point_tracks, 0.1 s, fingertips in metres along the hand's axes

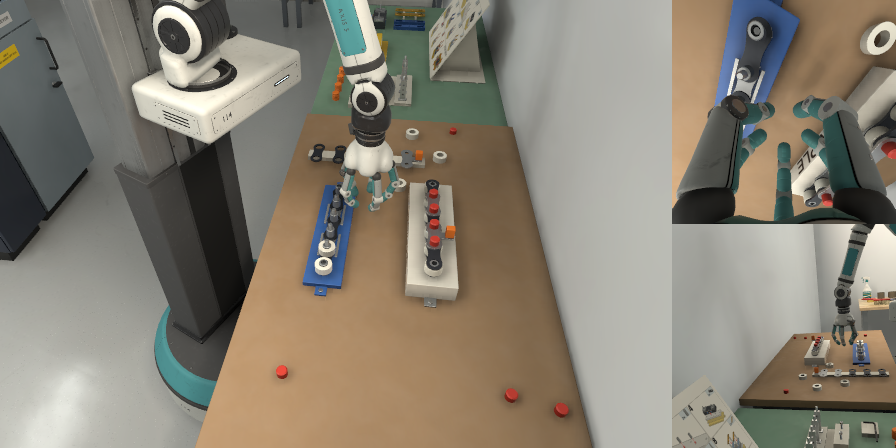R 69 -61 1062, 0 73 69, 80 41 -43, 47, tips 0 -32 147, 30 -10 146, 18 26 147, -18 25 146, -30 -10 147. Base. Camera 1620, 0 -72 -69
0: (368.4, 150.4, 0.980)
1: (353.5, 189.7, 1.076)
2: (378.6, 201.3, 1.047)
3 thumb: (0.000, -0.032, 0.147)
4 index: (0.030, -0.010, 0.146)
5 middle: (0.018, 0.026, 0.147)
6 ring: (-0.018, 0.025, 0.146)
7 little: (-0.030, -0.010, 0.147)
base: (0.000, 0.000, 0.000)

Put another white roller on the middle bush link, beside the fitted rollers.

0: (383.8, 140.3, 1.009)
1: (367.8, 179.3, 1.106)
2: (392.8, 190.1, 1.078)
4 index: (0.030, -0.010, 0.147)
5 middle: (0.018, 0.025, 0.147)
6 ring: (-0.019, 0.025, 0.146)
7 little: (-0.029, -0.010, 0.147)
